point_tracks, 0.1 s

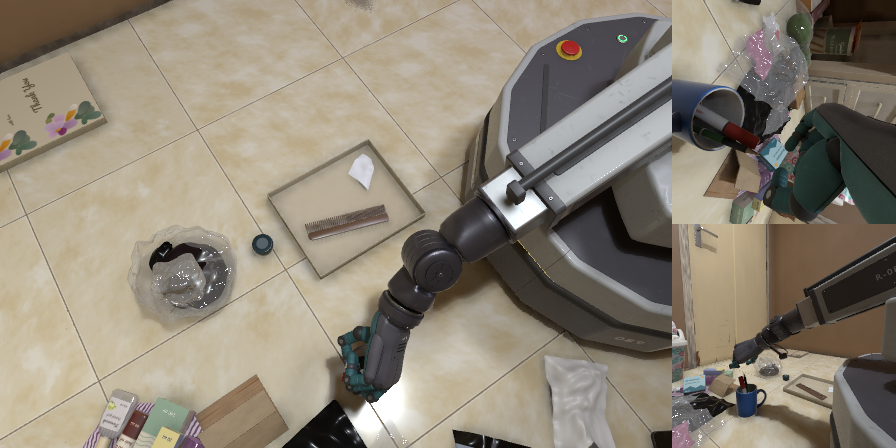R 12 223 746, -75 35 56, 24 94 -25, 9, tips 17 28 104, 18 67 105, 7 36 87, -8 32 78, -18 32 70. Camera 946, 2 -40 -92
0: (408.4, 352.9, 0.680)
1: (340.6, 359.0, 0.750)
2: (345.2, 377.8, 0.743)
3: (0.017, 0.028, 0.104)
4: (0.018, 0.067, 0.105)
5: (0.007, 0.036, 0.087)
6: (-0.008, 0.032, 0.078)
7: (-0.018, 0.032, 0.070)

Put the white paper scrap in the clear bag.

0: (408.6, 352.8, 0.680)
1: (340.7, 359.0, 0.750)
2: (345.4, 378.0, 0.743)
3: (0.017, 0.028, 0.105)
4: (0.017, 0.068, 0.106)
6: (-0.008, 0.031, 0.078)
7: (-0.018, 0.032, 0.071)
